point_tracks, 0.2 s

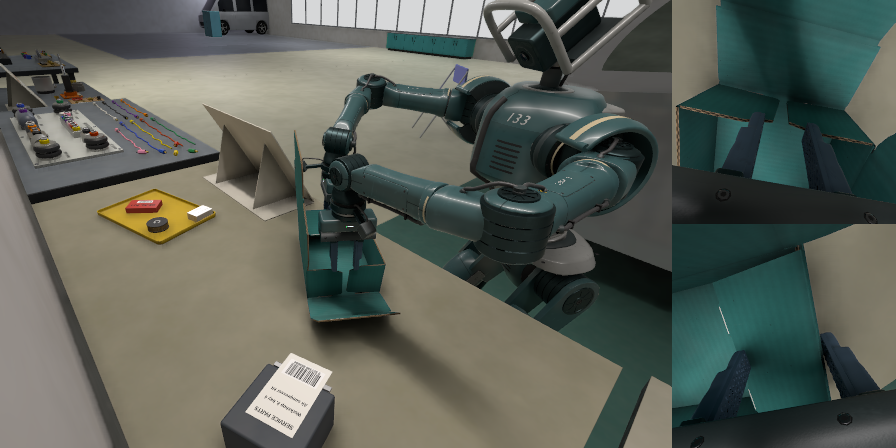R -19 -13 961, -12 89 44, -16 -46 87, 65. L 19 85 773, -3 87 50, -99 5 -15, 36. Base. Camera 554, 3 -86 -51
0: (332.9, 175.3, 0.907)
1: (330.1, 225.6, 0.923)
2: (325.6, 211.2, 0.998)
10: (346.6, 213.5, 0.713)
11: (331.1, 263.8, 0.769)
12: (356.9, 262.0, 0.777)
base: (0.000, 0.000, 0.000)

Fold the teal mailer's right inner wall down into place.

0: (335.0, 182.7, 0.913)
1: (325.8, 230.5, 0.937)
2: (322.2, 216.2, 1.000)
10: (346.5, 217.2, 0.717)
11: (331.3, 267.0, 0.773)
12: (357.4, 265.1, 0.781)
